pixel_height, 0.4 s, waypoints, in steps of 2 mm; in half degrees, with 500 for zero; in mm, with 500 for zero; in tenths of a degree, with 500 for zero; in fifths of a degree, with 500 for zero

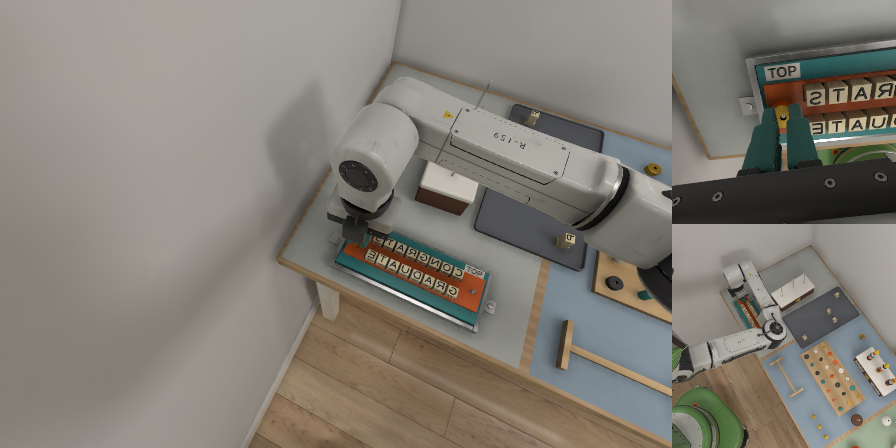R 40 498 217, 0 100 0, 93 0 -38, 12. Base. Head 11 64. Camera 1351, 0 90 43, 100 0 0

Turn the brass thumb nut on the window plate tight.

R358237422500605500500 E501500
